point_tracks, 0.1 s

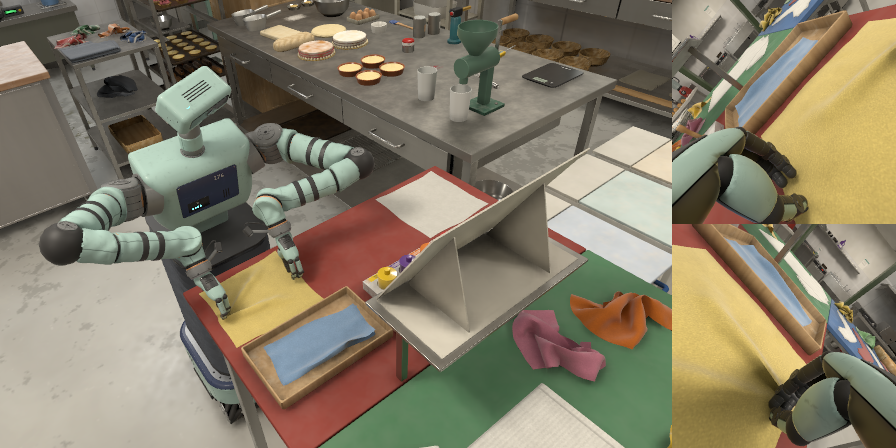R -296 229 1315, 10 81 58, 58 43 -69, 0, tips 12 37 101, 18 45 103, 4 51 104. L -124 136 1402, 7 78 63, -59 -47 65, 18, tips 12 -24 104, 18 -55 105, 4 -55 105. Base. Camera 1828, -7 -78 -62
0: (211.1, 276.1, 1.245)
1: (220.7, 307.9, 1.322)
2: (223.9, 312.1, 1.308)
3: (0.012, 0.037, 0.101)
4: (0.018, 0.045, 0.103)
5: (0.004, 0.051, 0.104)
10: (285.1, 239.0, 1.327)
11: (287.1, 267.7, 1.415)
12: (294.4, 275.1, 1.390)
13: (0.012, -0.024, 0.104)
14: (0.018, -0.055, 0.105)
15: (0.004, -0.055, 0.105)
base: (0.000, 0.000, 0.000)

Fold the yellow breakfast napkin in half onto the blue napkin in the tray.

0: (211.2, 276.4, 1.245)
1: (217.5, 304.0, 1.336)
2: (227.4, 316.7, 1.294)
3: (0.013, 0.011, 0.105)
4: (0.018, 0.065, 0.105)
5: (0.004, 0.067, 0.106)
10: (284.9, 239.2, 1.327)
11: (284.7, 265.4, 1.423)
12: (296.8, 277.6, 1.382)
13: (0.012, -0.012, 0.104)
14: (0.018, -0.067, 0.105)
15: (0.004, -0.068, 0.105)
